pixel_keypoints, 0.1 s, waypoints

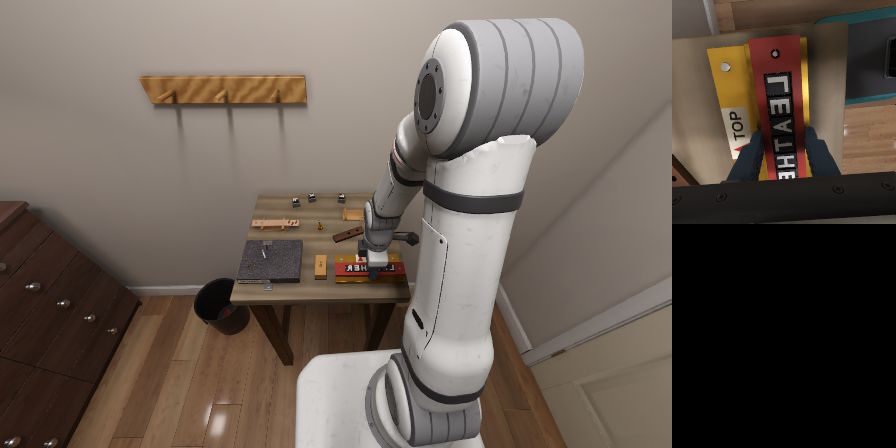R 102 127 742, 0 66 75, 1 75 -66, 41. Camera 677, 0 -66 -75

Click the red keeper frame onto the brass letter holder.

R539526499533547508536582491
